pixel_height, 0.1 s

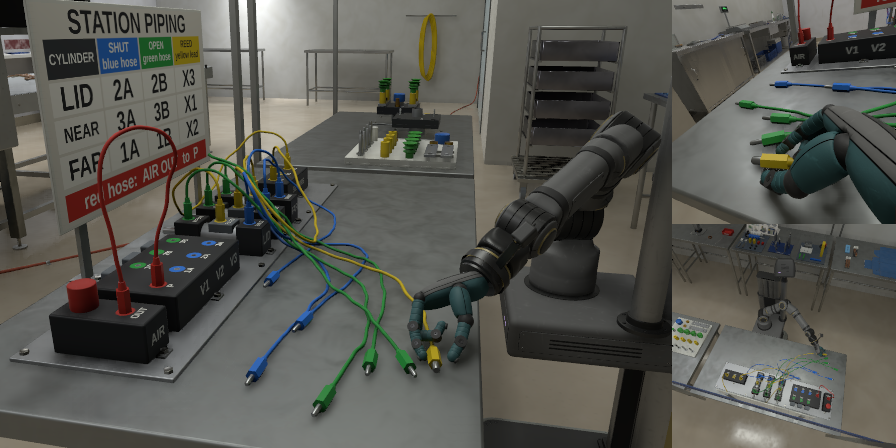R 118 351 598, -14 58 -80, -98 5 20, 12, tips 13 22 104, 13 57 106, 5 36 63. Base. Camera 357, 0 31 95, 100 0 0

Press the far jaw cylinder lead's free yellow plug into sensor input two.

R436354001500500500499t500499500i500500500m500500500 B500500500
